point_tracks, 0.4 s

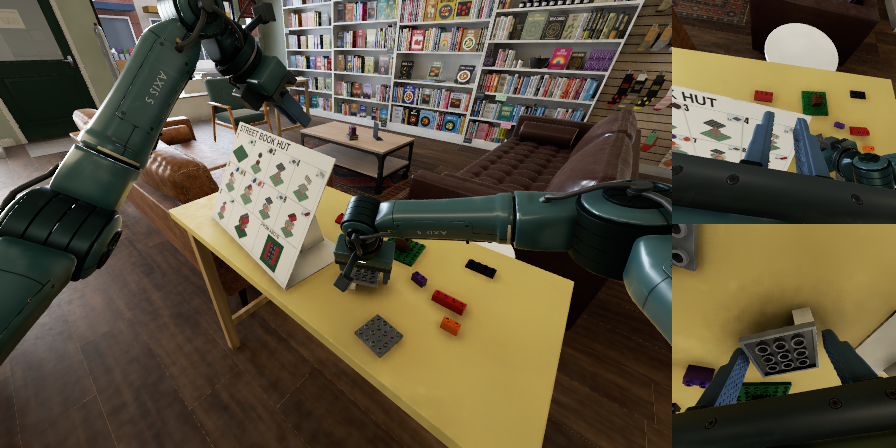R 65 112 608, 11 58 81, -96 -15 23, 79. L -69 -195 499, 51 32 79, 68 41 -61, 22. Base. Camera 452, 0 -84 -55
0: (363.1, 246.0, 0.511)
1: (386.7, 277.7, 0.597)
2: (342.8, 269.2, 0.620)
10: (246.7, 65.3, 0.404)
11: (304.3, 118.7, 0.486)
12: (290.6, 114.7, 0.512)
base: (0.000, 0.000, 0.000)

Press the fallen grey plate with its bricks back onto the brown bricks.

0: (363.0, 245.9, 0.511)
1: (385.3, 277.4, 0.597)
2: (344.0, 269.4, 0.619)
10: (246.6, 65.4, 0.404)
11: (304.2, 118.7, 0.486)
12: (290.5, 114.7, 0.512)
